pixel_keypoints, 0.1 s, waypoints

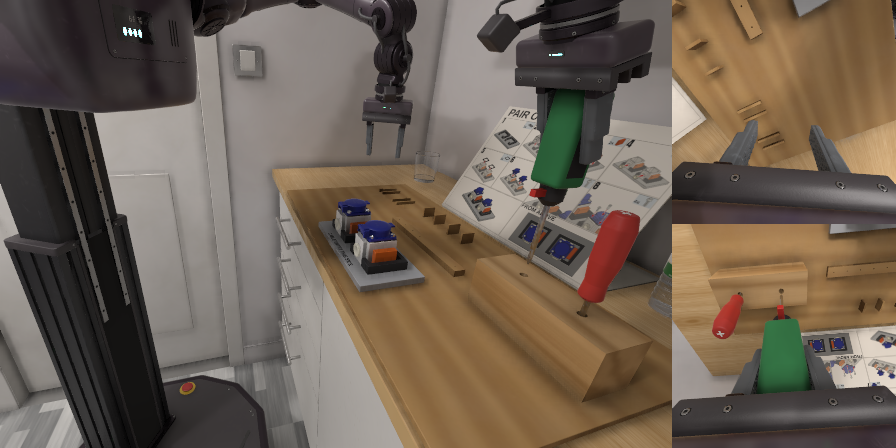R 271 -90 387, 28 83 49, -31 -40 86, 42. L 118 -180 822, -3 87 49, -97 -14 19, 60. Base. Camera 317, 5 -91 -41

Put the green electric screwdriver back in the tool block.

R737212501751389513711376490 L551314500530388500562392500 B500500500
